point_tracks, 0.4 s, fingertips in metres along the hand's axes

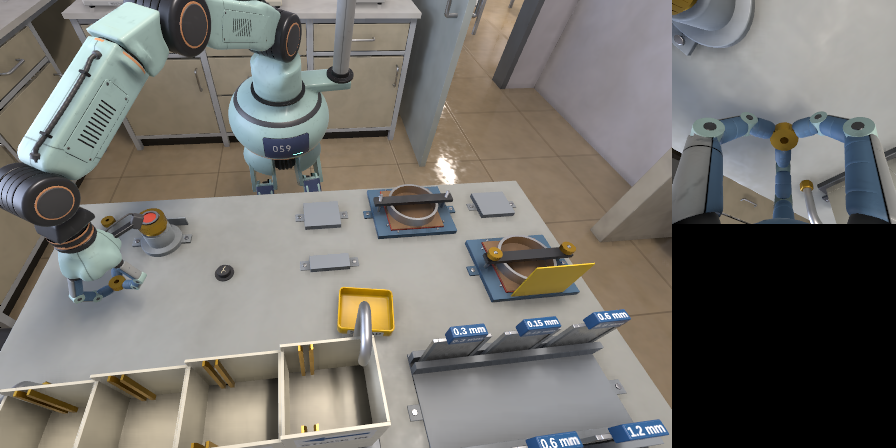R -424 122 646, -4 65 76, 40 71 -58, 21, tips 0 -19 130, 17 9 131, -16 8 131. Base. Camera 1457, 4 -64 -76
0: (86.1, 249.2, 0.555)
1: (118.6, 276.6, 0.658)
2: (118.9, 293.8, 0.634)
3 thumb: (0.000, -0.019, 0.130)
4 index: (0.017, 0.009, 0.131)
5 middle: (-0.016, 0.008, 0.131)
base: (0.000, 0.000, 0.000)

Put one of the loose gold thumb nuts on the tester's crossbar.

0: (137.8, 205.6, 0.541)
1: (146.4, 248.6, 0.627)
2: (154.5, 256.7, 0.618)
3 thumb: (0.000, -0.014, 0.127)
4 index: (0.007, 0.004, 0.124)
5 middle: (-0.007, 0.004, 0.125)
